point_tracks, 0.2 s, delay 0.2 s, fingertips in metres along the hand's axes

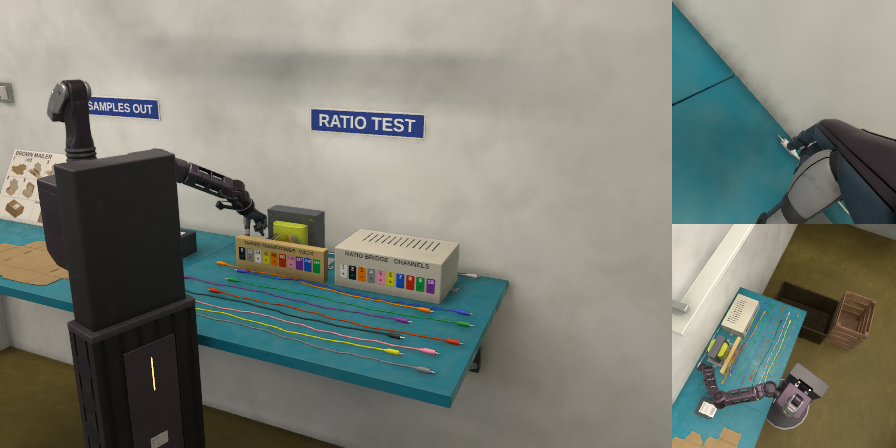R -282 45 2103, 11 98 19, 42 -22 88, 61, tips 13 -11 103, 13 89 104, 5 36 63, -8 33 56, -18 33 50. Base. Camera 724, 0 -95 -30
0: (249.7, 202.1, 2.080)
1: (247.9, 238.6, 2.068)
2: (260.4, 233.1, 2.139)
3 thumb: (0.013, -0.011, 0.103)
4 index: (0.013, 0.089, 0.104)
5 middle: (0.005, 0.036, 0.063)
6 ring: (-0.008, 0.033, 0.056)
7 little: (-0.018, 0.033, 0.050)
base: (0.000, 0.000, 0.000)

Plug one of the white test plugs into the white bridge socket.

0: (263.7, 204.3, 2.114)
1: (262.6, 240.3, 2.105)
2: (274.3, 234.2, 2.176)
3 thumb: (0.013, -0.010, 0.103)
5 middle: (0.005, 0.036, 0.062)
6 ring: (-0.009, 0.034, 0.055)
7 little: (-0.017, 0.032, 0.050)
